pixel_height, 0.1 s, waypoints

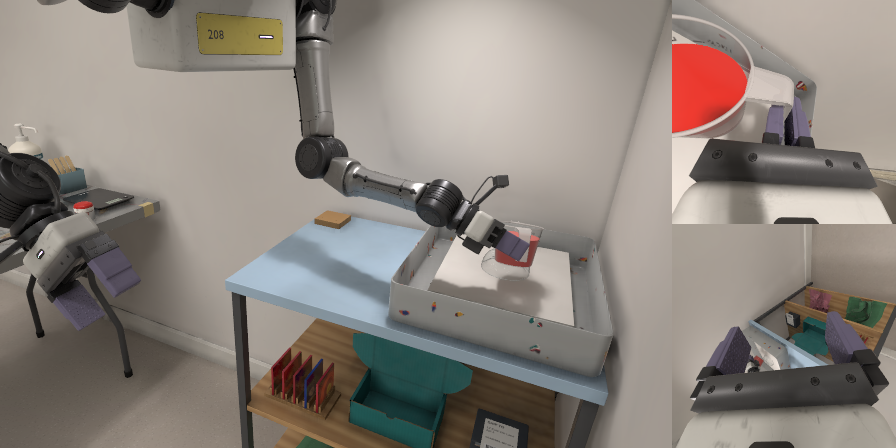R -287 309 478, 63 73 -26, -68 68 28, 94. L 362 351 758, 85 38 -37, -24 -34 -91, 7. Base. Camera 518, 1 38 93, 100 -3 0

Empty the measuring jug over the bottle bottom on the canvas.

R104298209 L517244175488500503494 B500500500
